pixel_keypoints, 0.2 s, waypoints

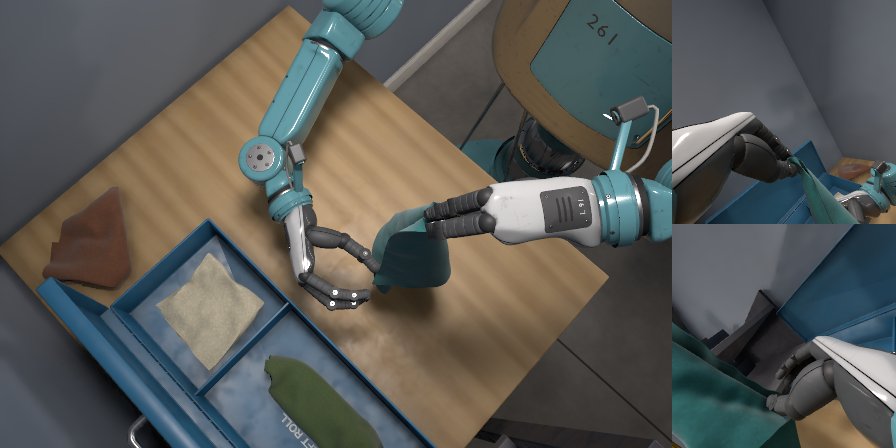R 40 75 757, 92 37 -7, -38 88 -27, 25, tips 15 27 124, 21 67 125, 4 67 125. L 101 -7 545, -63 10 77, 76 -11 64, 0, tips 13 -39 125, 20 -50 126, 4 -49 126. Base. Camera 1773, 1 -29 -96

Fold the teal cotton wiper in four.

R450535499539561499525611498t500500500i500500500m500500499 L717468501609489501596492501t503479493i500513495m500507496 B500500500
